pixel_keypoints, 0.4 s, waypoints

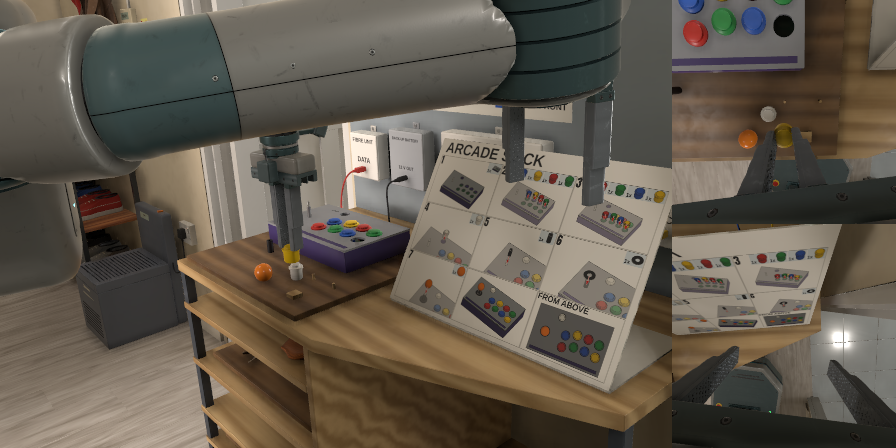R 266 -51 817, 8 95 31, 41 25 -88, 128. L -83 32 1210, 8 95 31, 69 17 -70, 23. Base. Camera 496, -8 -95 -31

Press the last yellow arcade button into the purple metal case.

R715292501674422500757457501 L505390553513482558506480544 B500500500
